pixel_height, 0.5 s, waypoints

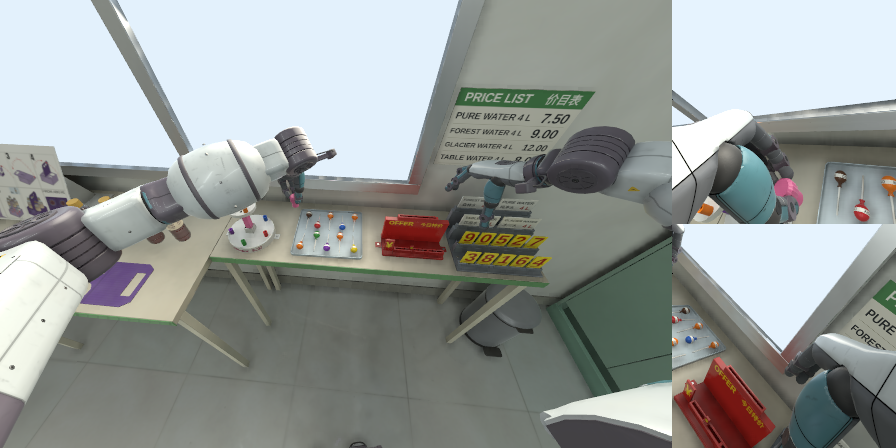R 360 414 456, -3 99 10, -30 -10 95, 119, tips 21 -14 152, 30 130 154, 6 130 154. L -139 488 578, 0 100 0, 55 0 -83, 20, tips 21 -37 153, 31 -78 155, 6 -77 154. Base. Camera 678, 0 74 68, 100 0 0

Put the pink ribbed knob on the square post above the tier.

R467202265500500500500t500500500i500500500m500500500 L249188228499483501485t503475492i499518494m500506497 B500500500
